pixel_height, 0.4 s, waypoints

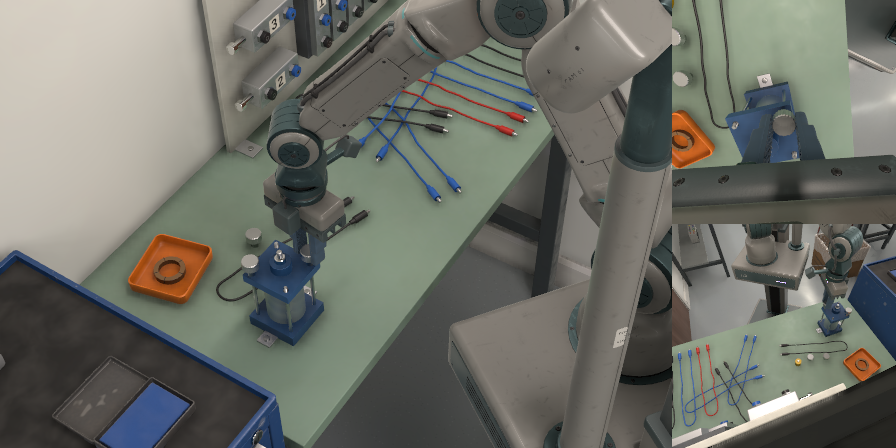R -96 1193 1041, 0 100 0, 74 0 -67, 23. Base. Camera 1336, -4 74 67, 100 5 0

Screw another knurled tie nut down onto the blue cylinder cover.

R308248145500479500511 B500500500
